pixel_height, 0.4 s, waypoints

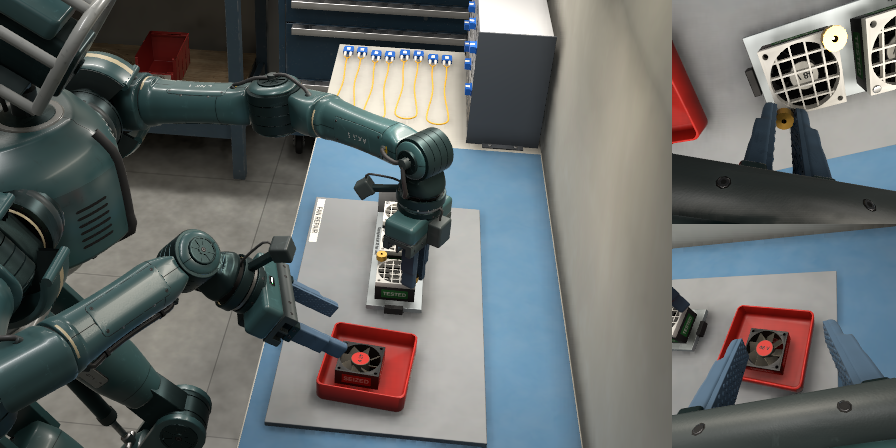R 11 781 884, 81 57 11, 14 0 -99, 68. L 134 848 1078, 0 100 0, 59 0 81, 15. Base. Camera 917, 1 58 82, 100 -2 0

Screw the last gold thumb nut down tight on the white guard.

R330326136 L413274069500433500515 B500500500
